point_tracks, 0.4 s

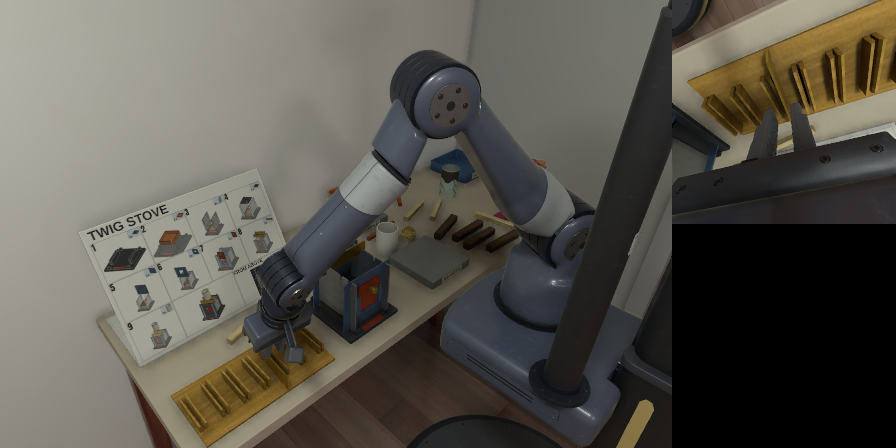R -117 229 892, -19 66 73, -79 33 -51, 18. Base. Camera 748, -1 -84 -54
0: (278.5, 313.0, 0.805)
1: (280.3, 342.5, 0.902)
2: (262.7, 352.0, 0.882)
base: (0.000, 0.000, 0.000)

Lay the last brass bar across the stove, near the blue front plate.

0: (276.7, 321.8, 0.826)
1: (278.7, 349.6, 0.923)
2: (261.4, 359.1, 0.904)
